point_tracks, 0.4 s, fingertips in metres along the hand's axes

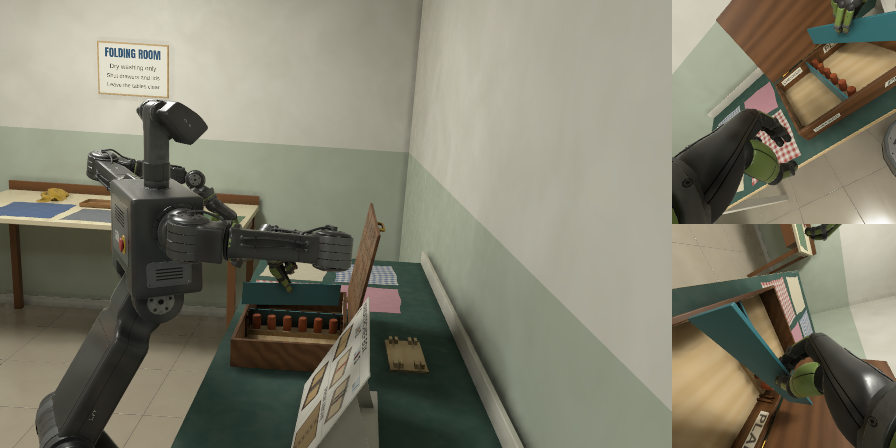R -141 187 1712, 40 86 32, -21 -26 94, 0, tips 13 40 124, 24 54 124, 8 55 125, -10 43 56, -22 42 51. L -380 53 1978, -7 97 22, -100 -7 1, 30, tips 15 -25 125, 23 -69 126, 6 -70 126, -10 -41 66, -21 -39 60. Base. Camera 777, 6 -97 -23
0: (269.2, 252.2, 1.673)
1: (287.5, 287.8, 1.703)
2: (286.6, 285.3, 1.721)
3 thumb: (0.013, 0.040, 0.124)
4 index: (0.024, 0.054, 0.124)
5 middle: (0.008, 0.055, 0.125)
6 ring: (-0.010, 0.043, 0.056)
7 little: (-0.022, 0.042, 0.051)
10: (224.0, 203.9, 1.952)
11: (215.8, 238.1, 1.978)
12: (230.4, 239.1, 1.978)
13 thumb: (0.015, -0.025, 0.125)
14 index: (0.023, -0.069, 0.126)
15 middle: (0.006, -0.070, 0.126)
16 ring: (-0.010, -0.041, 0.066)
17 little: (-0.021, -0.039, 0.060)
base: (0.000, 0.000, 0.000)

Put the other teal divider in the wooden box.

0: (268.2, 259.5, 1.741)
1: (288.1, 293.5, 1.760)
2: (288.5, 291.0, 1.779)
3 thumb: (0.015, 0.080, 0.100)
4 index: (0.019, 0.036, 0.115)
5 middle: (0.003, 0.032, 0.109)
6 ring: (-0.010, 0.042, 0.056)
10: (224.0, 203.9, 1.952)
11: (215.7, 238.0, 1.978)
12: (230.4, 239.1, 1.978)
13 thumb: (0.015, -0.024, 0.125)
14 index: (0.023, -0.070, 0.125)
16 ring: (-0.010, -0.041, 0.065)
17 little: (-0.021, -0.039, 0.059)
